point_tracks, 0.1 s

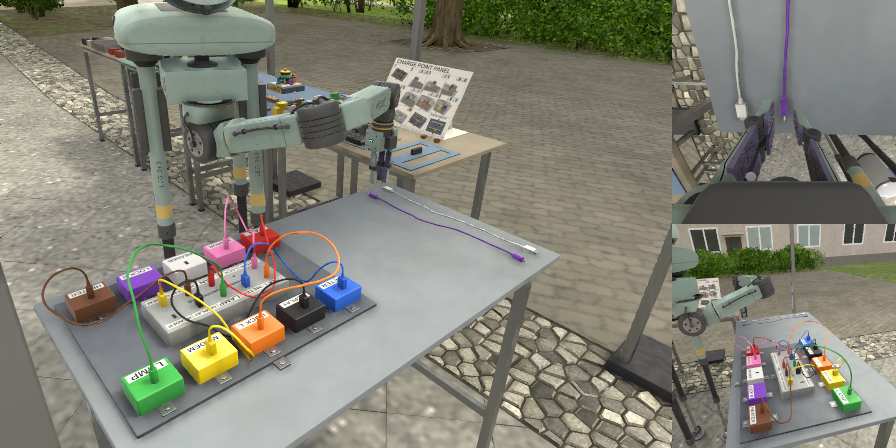R 126 -142 1480, -5 88 47, -73 29 -62, 25. Base. Camera 628, 3 -89 -46
0: (380.4, 137.2, 1.424)
1: (381.7, 173.9, 1.494)
2: (371.7, 177.4, 1.466)
base: (0.000, 0.000, 0.000)

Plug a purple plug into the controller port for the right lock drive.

0: (379.7, 140.3, 1.430)
1: (381.4, 177.0, 1.499)
2: (371.5, 180.5, 1.471)
